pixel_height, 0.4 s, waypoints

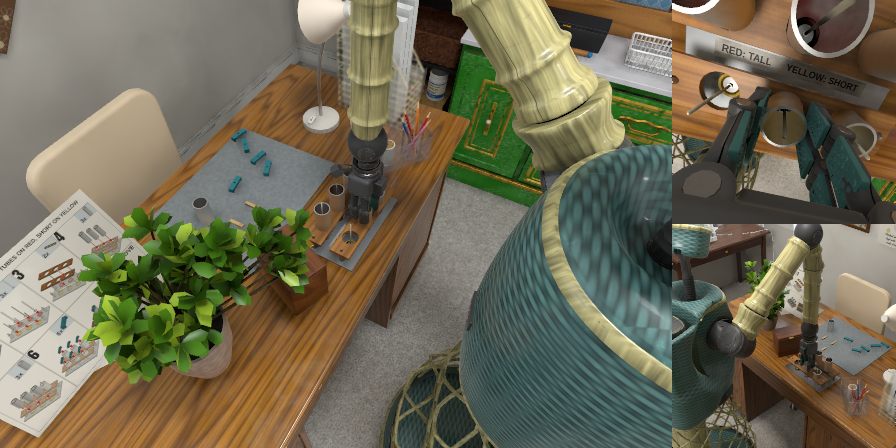R 51 853 679, 0 100 0, 51 0 86, 38. Base. Camera 942, -2 80 59, 100 3 0

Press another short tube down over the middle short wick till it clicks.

R363209083500500500490 B500500500
